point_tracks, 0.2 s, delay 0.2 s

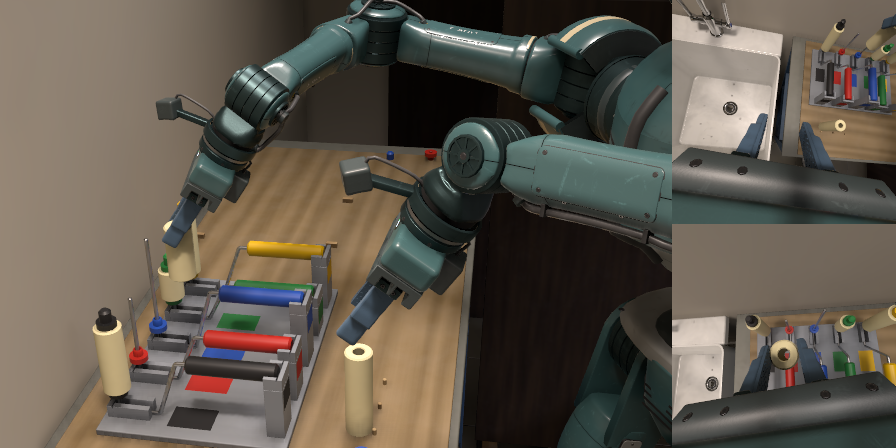R -204 5 1151, -53 74 41, 1 -48 88, 35. L 22 86 858, -50 68 53, 27 -46 85, 44. Base. Camera 807, -2 -88 -48
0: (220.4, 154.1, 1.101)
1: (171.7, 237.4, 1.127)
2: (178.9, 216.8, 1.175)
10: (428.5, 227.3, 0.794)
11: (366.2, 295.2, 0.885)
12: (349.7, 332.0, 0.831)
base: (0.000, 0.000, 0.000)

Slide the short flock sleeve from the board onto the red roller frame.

0: (191.3, 173.7, 1.111)
1: (143.9, 252.8, 1.143)
2: (154.0, 234.1, 1.186)
10: (428.4, 227.3, 0.794)
11: (366.2, 295.2, 0.885)
12: (349.6, 332.0, 0.831)
